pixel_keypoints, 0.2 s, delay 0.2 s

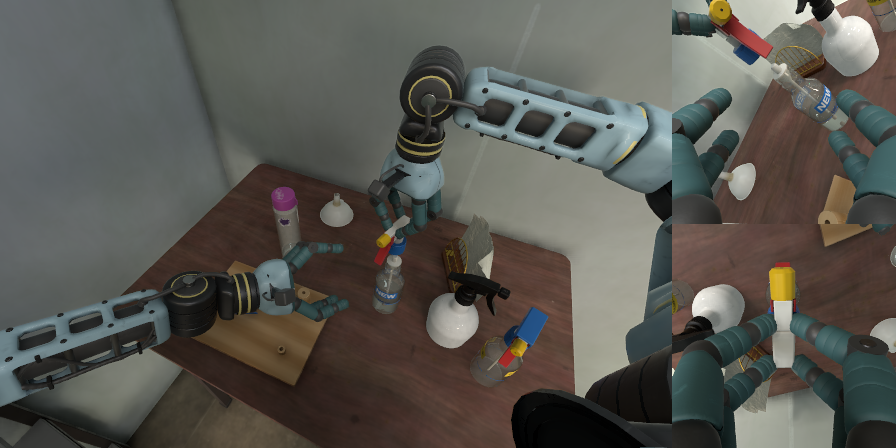R 106 -3 519, -2 70 72, -73 -50 47, 6, tips 18 -11 130, 19 11 130, -19 13 130, -19 -13 130. L -5 87 541, 88 -10 47, 10 99 3, 76, tips 18 46 131, 19 -46 131, -19 -45 131, -19 45 131. Base. Head -23 47. Camera 639, 0 -68 -73

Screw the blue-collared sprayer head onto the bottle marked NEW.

R576421528568511532558501526t499524487i503462471m502456459r502544459 L467659563536642550502575613t500500500i500500500m500500500r500500500 B500500500
